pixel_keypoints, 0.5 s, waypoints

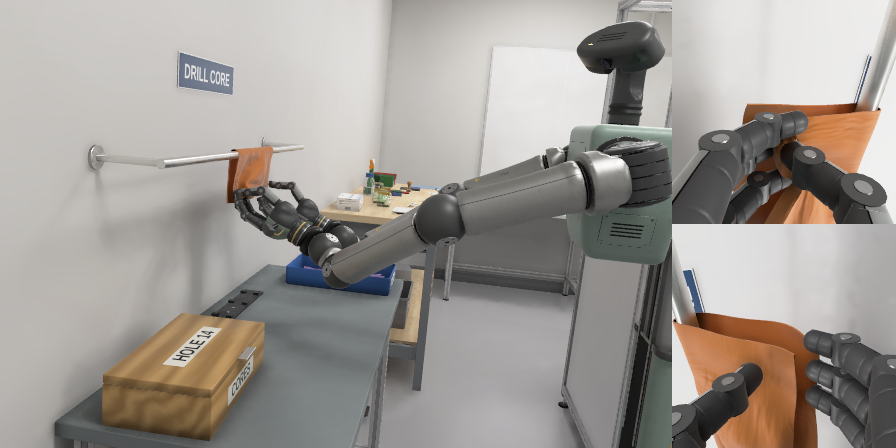R -180 -82 1589, -84 -54 4, -52 83 22, 31, tips 0 -25 145, 23 23 147, 0 24 147, -23 23 146. L -218 -67 1377, -83 -54 14, 50 -83 -26, 0, tips 0 4 144, 23 6 143, 0 -11 149, -23 2 144. Base. Camera 534, 7 -98 -17

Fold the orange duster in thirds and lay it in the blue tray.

R469488500437439500426466501t500500500i500500500m500500500r500500501 L448498501408450500404461500t500488493i500500500m500515494r500501499 B500500500
